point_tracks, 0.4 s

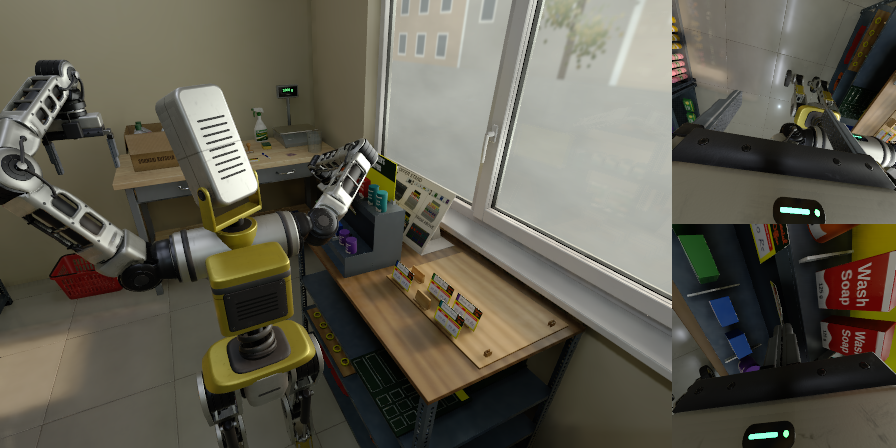R 33 -115 1515, 50 55 67, 74 -67 -1, 0. L -613 -145 882, 0 88 48, 91 -20 37, 110. Base. Camera 874, 0 -88 -48
0: (328.3, 178.2, 1.435)
1: (341.0, 197.6, 1.515)
2: (344.5, 194.4, 1.515)
10: (70.6, 115.1, 0.825)
11: (117.6, 161.0, 0.906)
12: (56.5, 168.5, 0.858)
base: (0.000, 0.000, 0.000)

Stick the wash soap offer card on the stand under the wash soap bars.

0: (329.7, 179.3, 1.429)
1: (341.6, 197.7, 1.516)
2: (345.0, 194.6, 1.516)
10: (70.8, 115.1, 0.825)
11: (117.7, 161.0, 0.906)
12: (56.7, 168.4, 0.858)
